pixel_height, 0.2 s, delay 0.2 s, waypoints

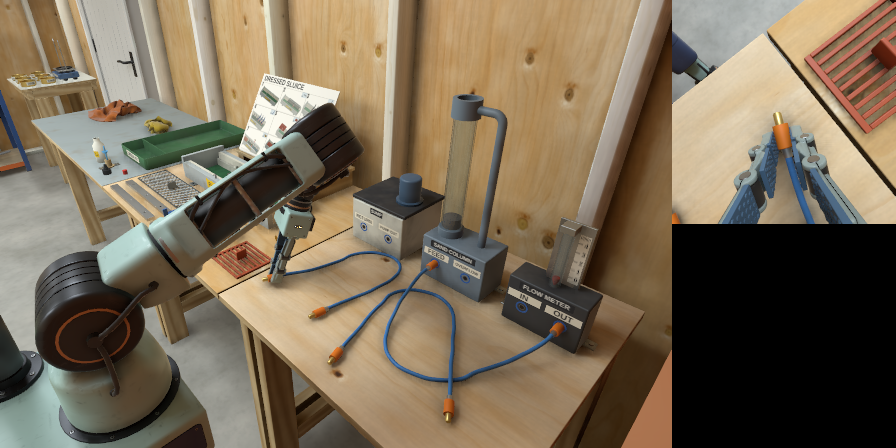R -158 639 868, -32 94 -12, -33 1 94, 17. Base. Camera 670, -1 50 86, 100 2 0

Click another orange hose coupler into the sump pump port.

R276260064500530501483 B500500500
